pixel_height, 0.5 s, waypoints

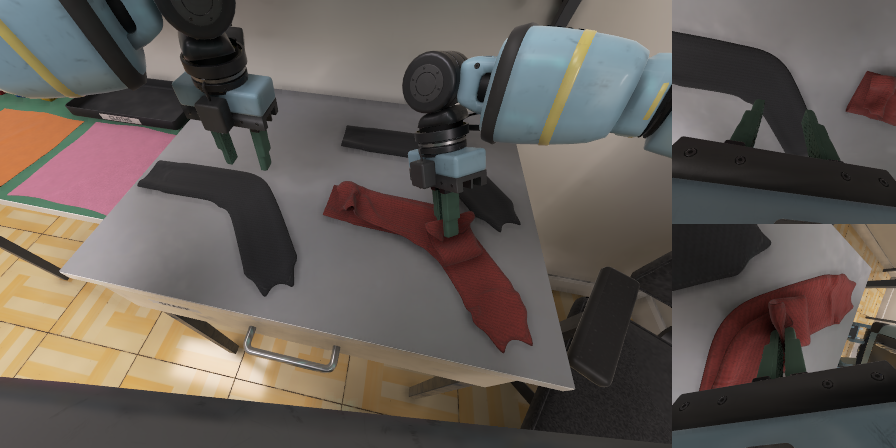R 175 358 246, 21 82 -53, 30 -57 -76, 5. L -137 292 331, -1 100 -1, 97 0 -24, 47. Base. Head 5 55. Camera 505, 0 82 57, 100 0 0

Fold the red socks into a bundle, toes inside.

R447226148500499500517 L247157213 B500500500 E499500
